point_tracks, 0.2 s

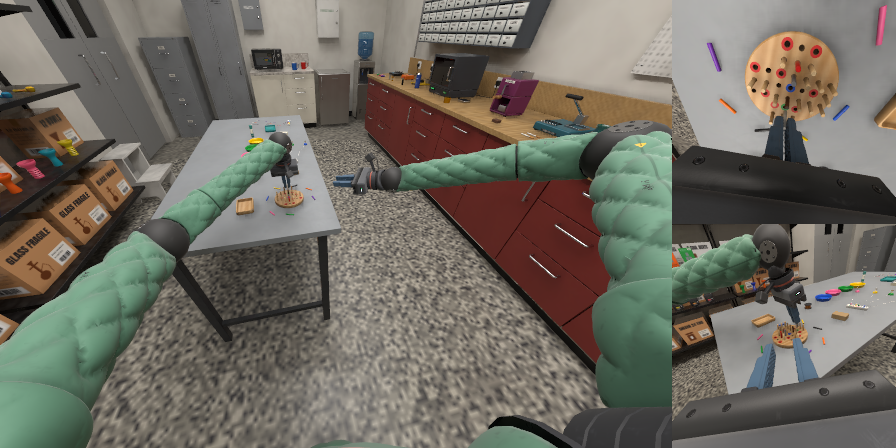R 7 -165 861, -93 -6 37, 31 -69 65, 26. L -220 -178 1006, -5 57 82, -98 14 -16, 4. Camera 583, 0 -76 -65
0: (367.4, 179.6, 0.816)
1: (335.0, 183.5, 0.846)
2: (338.6, 176.8, 0.876)
10: (282.3, 162.3, 0.907)
11: (283.3, 183.7, 1.004)
12: (288.7, 183.1, 1.008)

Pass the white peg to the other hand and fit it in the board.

0: (367.5, 179.6, 0.816)
1: (335.1, 183.5, 0.846)
2: (338.6, 176.7, 0.876)
10: (282.7, 163.8, 0.912)
11: (284.1, 184.9, 1.009)
12: (288.6, 184.4, 1.012)
